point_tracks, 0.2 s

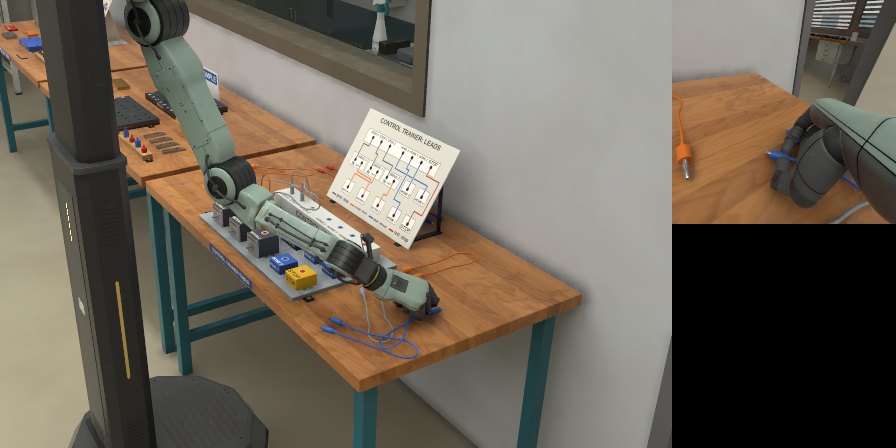R 200 207 2030, 25 58 78, 92 10 -37, 0, tips 23 41 128, 25 66 131, 8 53 78, -13 50 70. Base. Camera 1078, 1 -90 -44
0: (407.6, 282.1, 1.937)
1: (412.8, 307.3, 2.033)
2: (420.7, 308.4, 2.026)
3: (0.023, 0.041, 0.128)
4: (0.025, 0.066, 0.131)
5: (0.008, 0.053, 0.078)
6: (-0.013, 0.050, 0.070)
base: (0.000, 0.000, 0.000)

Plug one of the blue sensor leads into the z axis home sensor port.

0: (407.7, 280.0, 1.934)
1: (412.9, 305.2, 2.031)
2: (420.9, 306.4, 2.023)
3: (0.023, 0.051, 0.124)
4: (0.026, 0.057, 0.126)
5: (0.008, 0.054, 0.077)
6: (-0.013, 0.051, 0.069)
